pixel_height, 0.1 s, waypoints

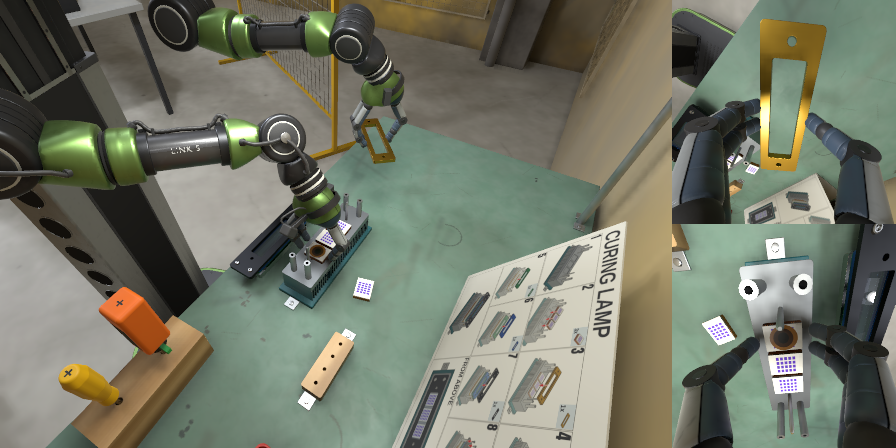R -33 540 427, -2 100 1, -85 -2 53, 54, tips 0 -36 145, 12 35 146, -12 35 147. L 96 460 688, -2 100 0, 99 2 16, 44, tips 0 31 145, 12 -31 147, -12 -31 147. Base. Camera 622, 0 74 67, 100 -1 0

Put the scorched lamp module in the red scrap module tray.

R317246082500500500490t500504500i500496500m500495500 L375136163500501500485t500484495i500514497m500515497 B500500500
